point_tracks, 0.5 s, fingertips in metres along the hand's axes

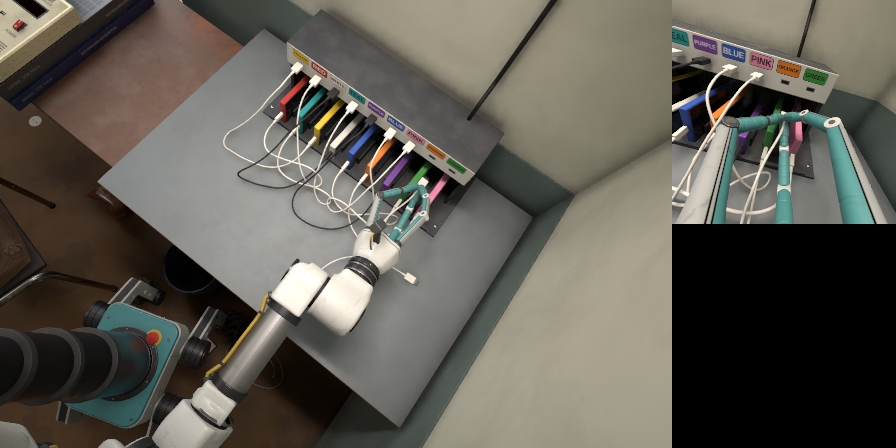R 159 -66 813, 53 -69 49, 74 66 12, 0, tips 0 -6 199, 5 2 200, -7 4 200. Base. Camera 841, 8 -31 -95
0: (387.3, 232.4, 0.754)
1: (412.3, 186.1, 0.811)
2: (419.6, 192.9, 0.814)
3 thumb: (0.000, -0.006, 0.199)
4 index: (0.005, 0.002, 0.200)
5 middle: (-0.007, 0.004, 0.200)
base: (0.000, 0.000, 0.000)

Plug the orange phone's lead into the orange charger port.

0: (388.9, 233.4, 0.727)
1: (410.8, 184.2, 0.787)
2: (419.7, 191.9, 0.790)
3 thumb: (0.000, 0.004, 0.195)
4 index: (-0.008, -0.005, 0.194)
5 middle: (0.008, -0.005, 0.194)
